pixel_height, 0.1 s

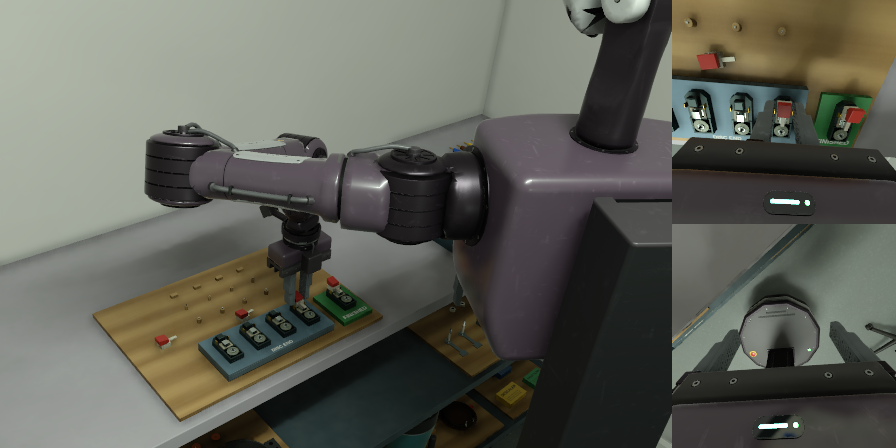R 366 846 1119, 0 100 0, 99 0 15, 110. L -2 832 1069, 0 100 0, 76 0 65, 23. Base. Camera 888, 4 53 85, 100 -8 0

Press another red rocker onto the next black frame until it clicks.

R486296041500500500500 L296293056500500500500 B500500500
